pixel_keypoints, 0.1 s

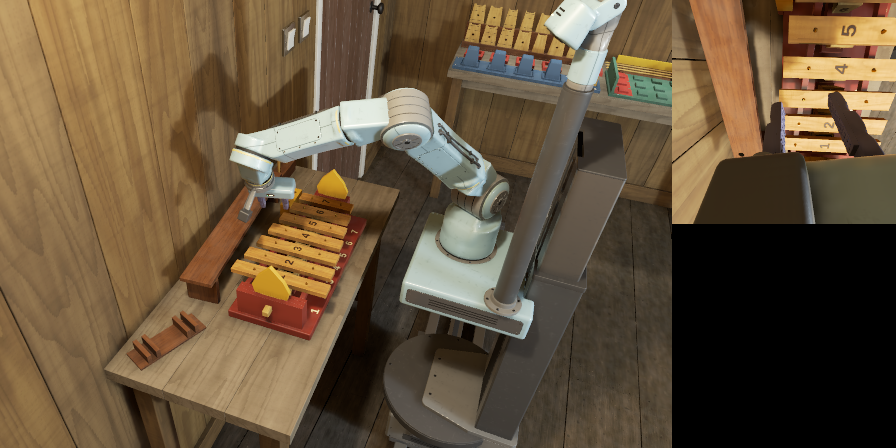R -171 -52 1290, 2 51 86, 100 7 -6, 44. Base. Camera 979, 5 -78 -62

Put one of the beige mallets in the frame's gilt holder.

R427401542418446535444443541
